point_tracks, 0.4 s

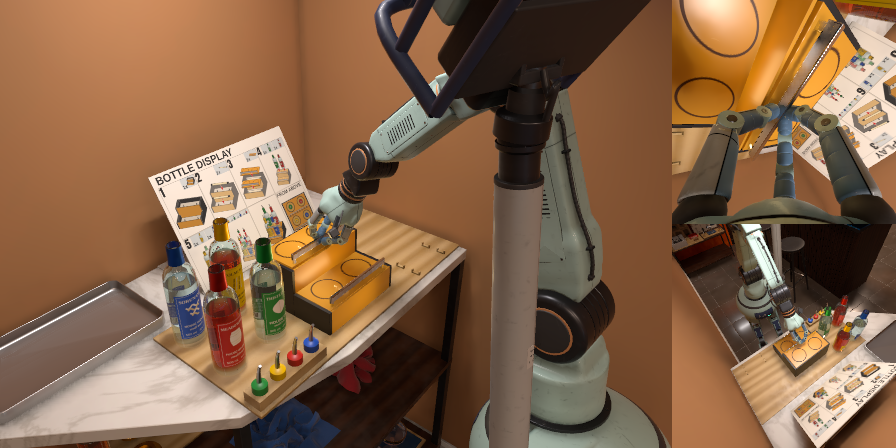R -32 24 1232, -41 58 70, -65 -73 22, 4, tips 0 -15 147, 7 5 147, -5 5 148. Base. Camera 806, -1 -86 -51
0: (343.3, 201.0, 1.148)
1: (324.0, 237.6, 1.229)
2: (317.0, 229.7, 1.235)
3: (0.000, -0.015, 0.147)
4: (0.007, 0.005, 0.147)
5: (-0.005, 0.005, 0.148)
base: (0.000, 0.000, 0.000)

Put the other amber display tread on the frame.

0: (345.8, 204.3, 1.148)
1: (324.5, 238.6, 1.232)
2: (318.8, 231.8, 1.235)
3: (0.000, -0.010, 0.144)
4: (0.002, 0.001, 0.143)
5: (0.000, 0.000, 0.143)
